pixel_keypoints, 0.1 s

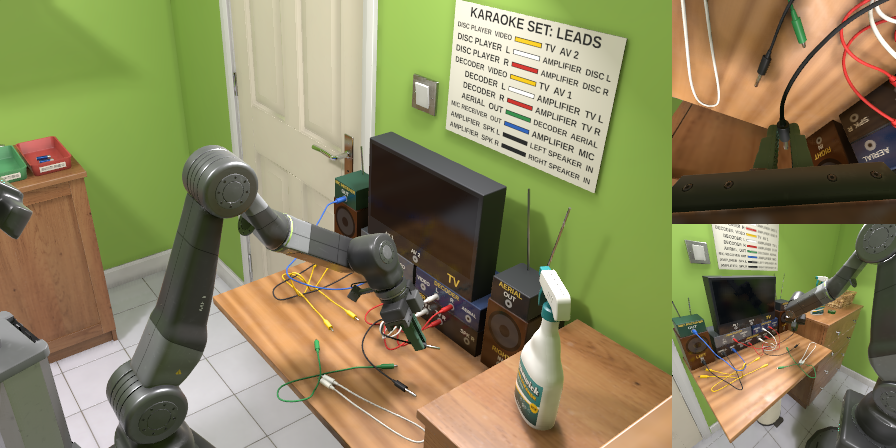R 173 246 1392, 44 84 32, 29 -47 83, 13. Base. Camera 1822, -1 -87 -49

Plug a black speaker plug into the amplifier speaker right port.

R567597495591660510590652503 B500500500
